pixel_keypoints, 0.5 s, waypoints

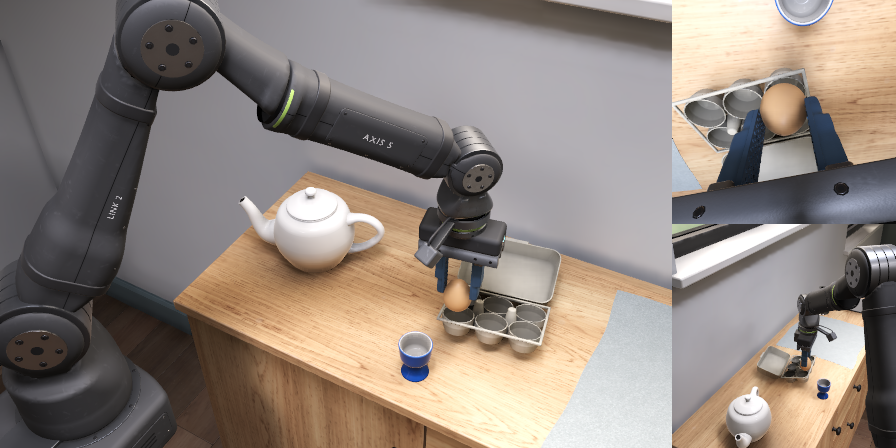R 178 91 1065, 6 76 65, -92 -21 32, 37. Camera 883, -5 -76 -65

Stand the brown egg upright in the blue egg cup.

R611486466627585473589581463
